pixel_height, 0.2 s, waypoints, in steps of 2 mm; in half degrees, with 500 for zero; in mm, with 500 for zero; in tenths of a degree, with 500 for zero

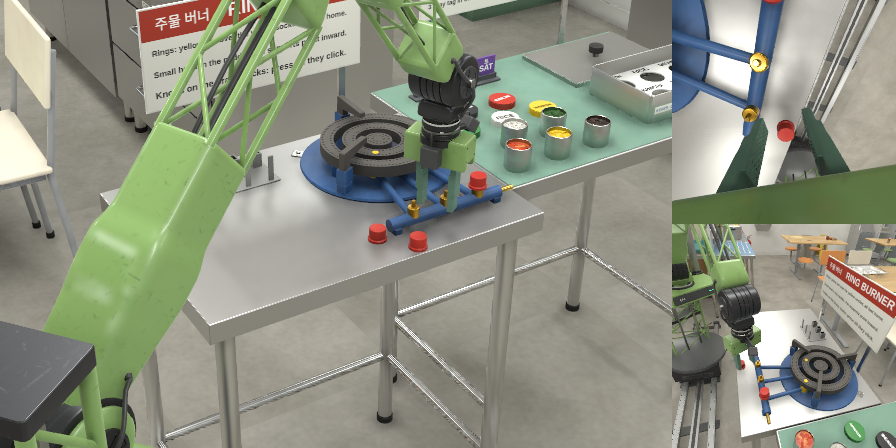R 172 980 1661, 0 100 0, 87 0 -49, 45. Base. Camera 1842, 0 52 85, 100 0 0

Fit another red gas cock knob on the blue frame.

R418224422499500501503 B500500500
